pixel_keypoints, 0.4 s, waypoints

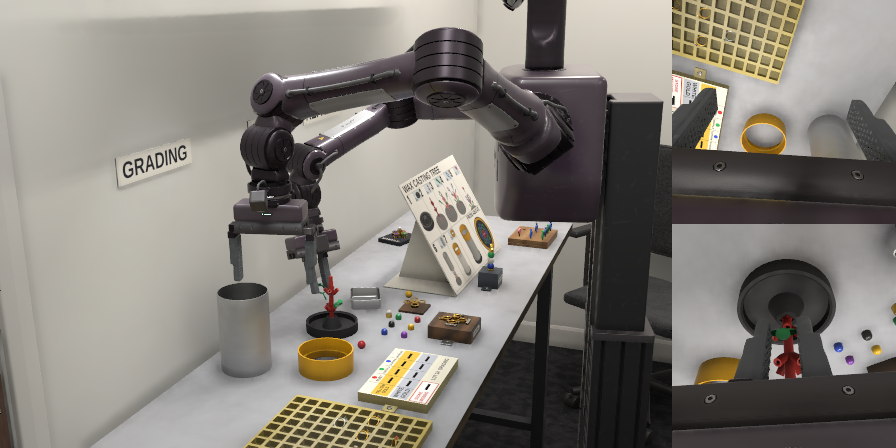R -34 139 1756, 20 98 1, 83 -17 53, 21. L -100 81 1286, 3 96 27, -98 -3 20, 110. Base. Camera 696, -2 -96 -27

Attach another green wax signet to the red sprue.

R476517500480599500493594498 L434466500400571500476575500 B499500500
